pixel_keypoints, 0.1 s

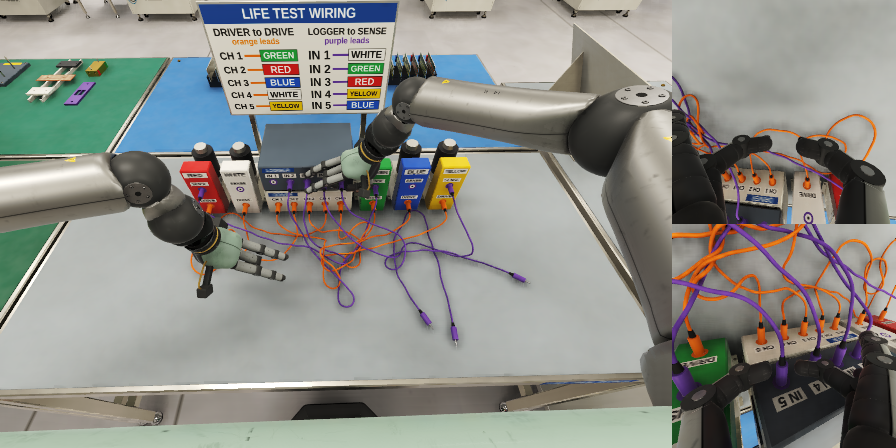R 11 -91 777, -42 42 80, -90 -11 -42, 22, tips 0 -22 129, 23 87 141, 0 18 130, -23 88 140. L -213 92 668, 12 43 89, -99 -4 16, 24, tips 0 22 129, 23 -102 129, 0 -20 130, -23 -101 131. Base. Head -2 53. Camera 694, 0 -60 -80

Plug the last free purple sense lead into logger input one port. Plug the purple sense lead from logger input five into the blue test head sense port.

R526405499511449501495444497t500500500i500513491m500502500r500512491 L377531500393560501414561499t500500500i500500500m500500500r500497497 B500500500
